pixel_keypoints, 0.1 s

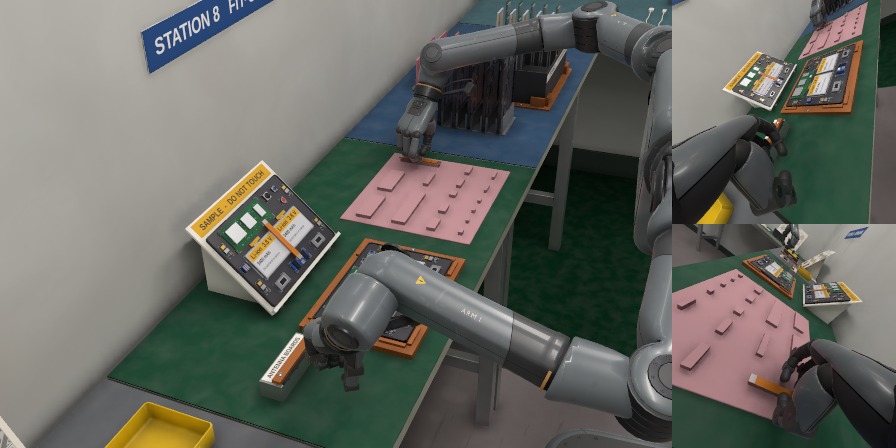R 191 -151 1831, 5 84 54, -60 45 -66, 5, tips 17 31 108, 25 61 109, 6 44 75, -13 40 67. L 8 218 1143, 5 84 54, 42 47 -78, 9, tips 17 -28 107, 26 -64 109, 6 -44 74, -13 -40 66. Base. Camera 869, -5 -85 -53

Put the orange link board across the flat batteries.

R582333501583401500579406502t500500500i500500500m500500500r500500500 L500626500510734499499713502t500500500i500500500m500500500r500500500 B500500500
